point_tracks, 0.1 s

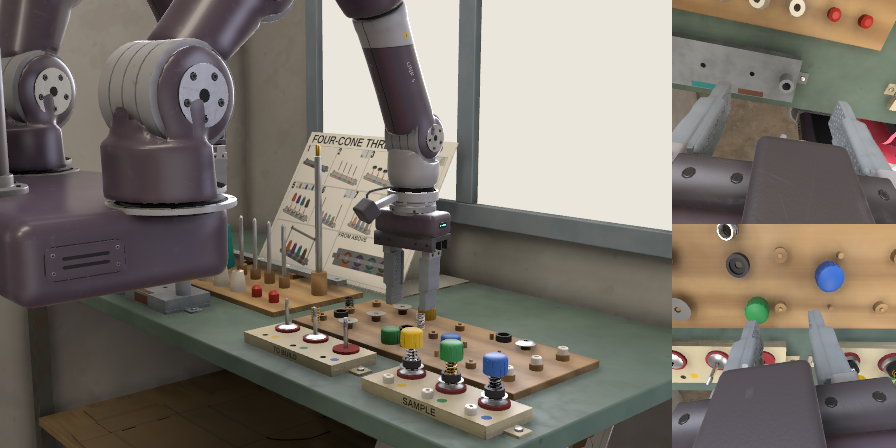R 104 102 1195, -1 99 17, 78 11 -61, 45. L -230 -52 1458, 1 99 17, 64 13 -75, 94. Base. Camera 385, -1 -99 -17
0: (411.6, 211.3, 1.175)
1: (390.5, 292.9, 1.215)
2: (429.5, 300.5, 1.175)
10: (196.9, 121.1, 1.438)
11: (217.4, 195.6, 1.416)
12: (182.0, 189.0, 1.501)
base: (0.000, 0.000, 0.000)

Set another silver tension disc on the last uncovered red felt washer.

0: (452.1, 213.1, 1.170)
1: (429.1, 295.3, 1.208)
2: (471.5, 302.1, 1.173)
10: (196.8, 121.0, 1.438)
11: (217.2, 195.6, 1.415)
12: (181.8, 189.0, 1.501)
